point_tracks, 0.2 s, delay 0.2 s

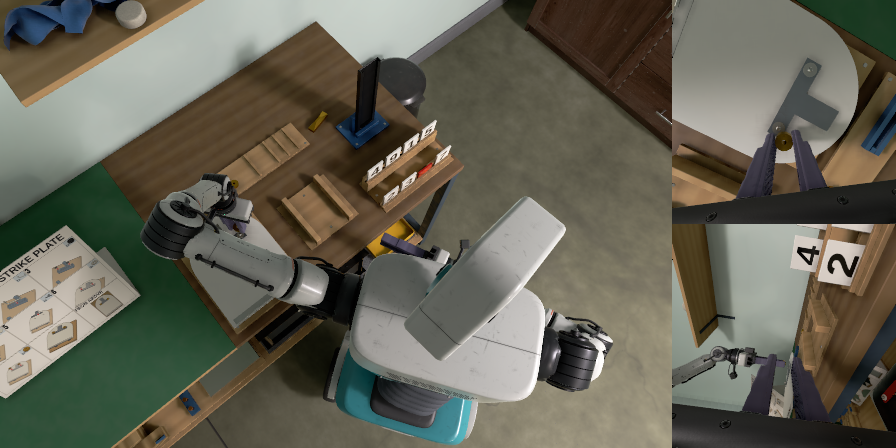R 136 44 1357, -89 -43 16, 1 34 94, 22. L -275 7 1387, 1 35 94, -97 -23 9, 23. Base. Camera 1388, -1 -35 -94
0: (425.5, 258.5, 1.338)
1: (385.7, 236.7, 1.337)
2: (384.3, 241.5, 1.377)
10: (226.8, 209.1, 1.275)
11: (228.6, 223.8, 1.389)
12: (243.4, 227.3, 1.385)
base: (0.000, 0.000, 0.000)

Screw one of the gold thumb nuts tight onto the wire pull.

0: (425.5, 258.5, 1.338)
1: (385.7, 236.8, 1.337)
2: (384.3, 241.6, 1.377)
10: (226.8, 209.1, 1.274)
11: (232.2, 225.8, 1.386)
12: (239.5, 225.2, 1.386)
